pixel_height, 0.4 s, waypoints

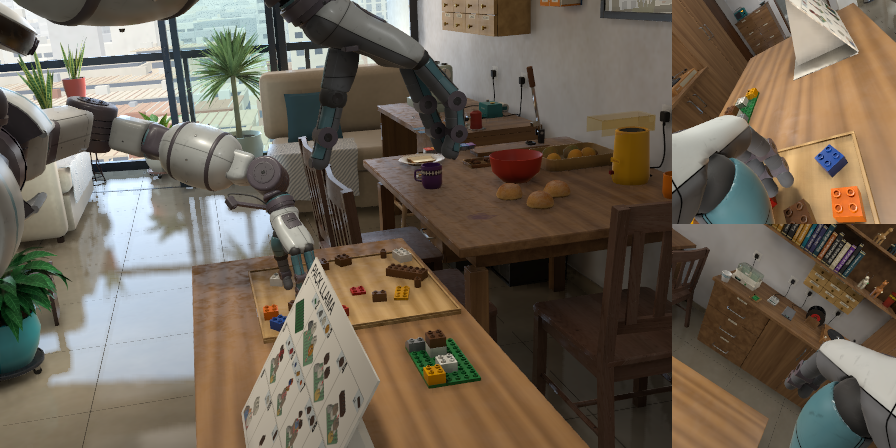R 39 176 827, 0 100 0, 98 0 21, 119, tips 21 -14 152, 30 130 154, 6 130 155. L -133 619 1531, 0 100 -1, -57 0 82, 46, tips 21 -25 153, 33 -91 155, 9 -91 154. Base. Camera 684, -2 30 95, 100 7 0

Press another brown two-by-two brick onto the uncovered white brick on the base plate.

R382146508t500500500 L297301029500501500501t500501500i500500500m500500500 B500500500
